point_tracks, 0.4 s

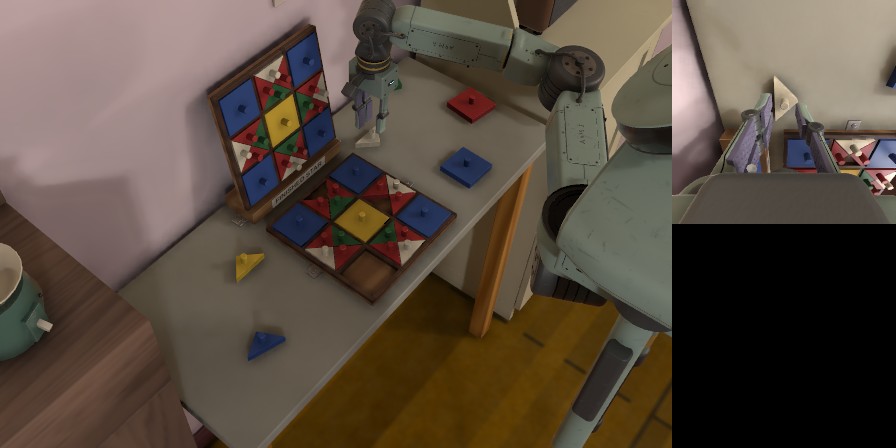R 74 -212 1559, 2 63 77, 77 48 -42, 30. Base. Camera 1133, -1 -63 -77
0: (372.3, 73.4, 1.466)
1: (361.6, 114.2, 1.570)
2: (380.9, 124.7, 1.549)
base: (0.000, 0.000, 0.000)

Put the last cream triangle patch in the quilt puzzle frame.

0: (372.3, 78.2, 1.473)
1: (361.6, 118.4, 1.577)
2: (380.8, 129.0, 1.556)
